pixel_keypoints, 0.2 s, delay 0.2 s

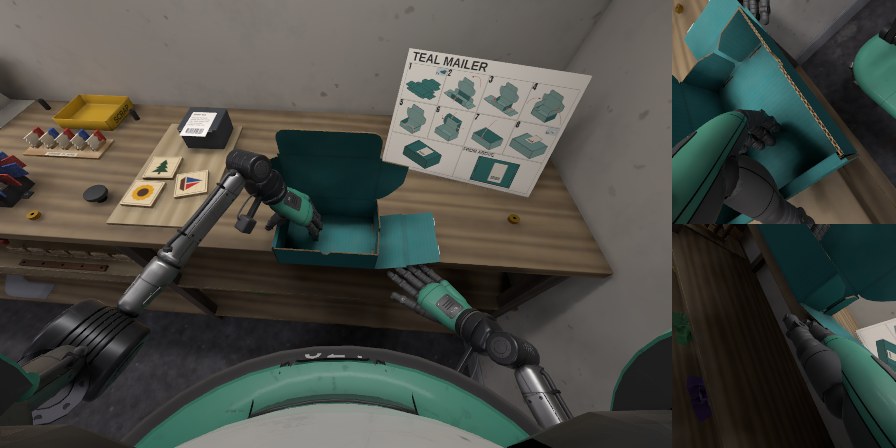R 195 190 623, -2 31 95, -62 -75 23, 28, tips 55 104 74, 27 144 97, 5 152 104, -17 142 101, -39 121 88. L -110 18 650, -28 44 85, -95 -21 -21, 95, tips 14 6 125, 21 -110 121, 4 -99 125, -12 -101 122, -28 -100 104. Base. Head -1 55. Camera 1437, 0 -57 -82

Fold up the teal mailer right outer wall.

R604569463592602459573576465t500500500i500499500m498503497r500503496l499502497 L463477511431505507475520508t500500500i501509504m499497501r500500500l500499500 B500500500
